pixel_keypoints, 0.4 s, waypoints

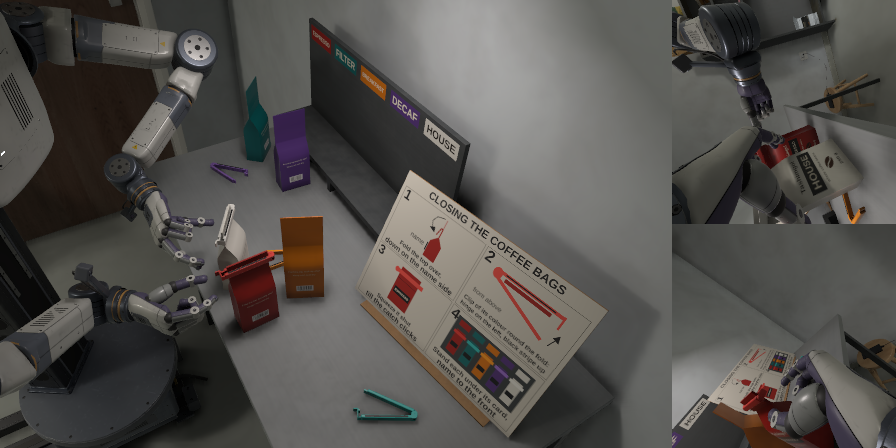R -242 123 924, 86 -41 31, 51 61 -60, 22, tips 15 21 125, 15 73 125, 7 44 74, -10 40 66, -21 40 59. L -282 38 1059, 91 31 28, 3 -71 70, 96, tips 16 12 123, 23 -106 124, 7 -106 125, -10 -40 66, -22 -39 59. Base. Camera 891, 1 -71 -71

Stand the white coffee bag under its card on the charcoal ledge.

R307643500365585502374611498t500500500i500500500m500500500r500500499l500500500 L336511516397508514387569515t500500500i500500500m500501500r500500499l500500500 B500500500
